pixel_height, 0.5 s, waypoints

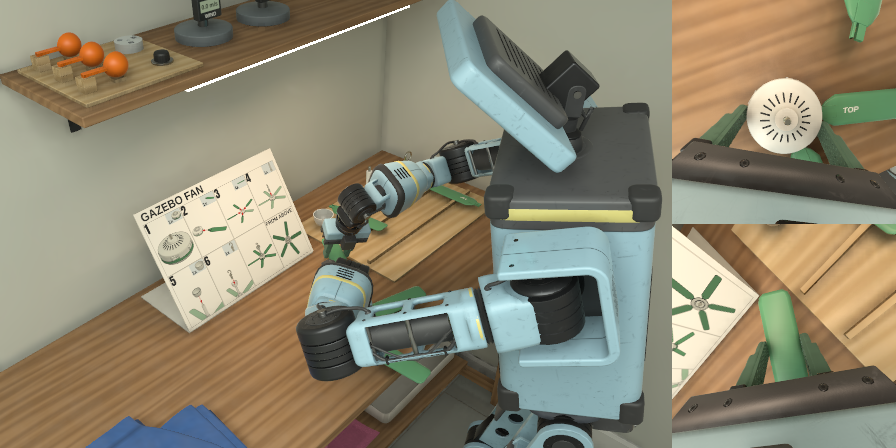R 6 1038 1383, -22 92 32, 95 14 28, 44. L 14 1062 1136, -8 94 33, 97 0 24, 97. Base. Camera 1098, 0 57 82, 100 0 0

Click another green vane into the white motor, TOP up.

R323272033499508502490 L340325036500504500490
